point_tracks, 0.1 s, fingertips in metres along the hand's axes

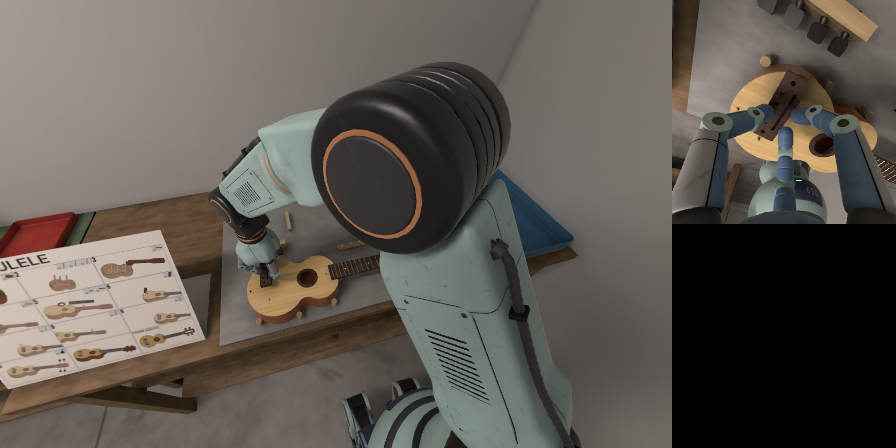R -175 115 631, -1 63 77, 98 -16 14, 21, tips 0 -22 146, 14 10 145, -13 10 145. Base. Camera 667, 0 -64 -77
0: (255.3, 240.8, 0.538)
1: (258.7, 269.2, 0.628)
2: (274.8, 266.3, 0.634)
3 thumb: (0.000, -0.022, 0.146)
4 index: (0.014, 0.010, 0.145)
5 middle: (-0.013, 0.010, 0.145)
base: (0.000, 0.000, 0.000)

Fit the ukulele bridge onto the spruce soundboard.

0: (256.7, 250.5, 0.520)
1: (262.8, 278.4, 0.610)
2: (273.4, 276.1, 0.614)
3 thumb: (0.000, -0.018, 0.145)
4 index: (0.013, 0.007, 0.144)
5 middle: (-0.012, 0.007, 0.144)
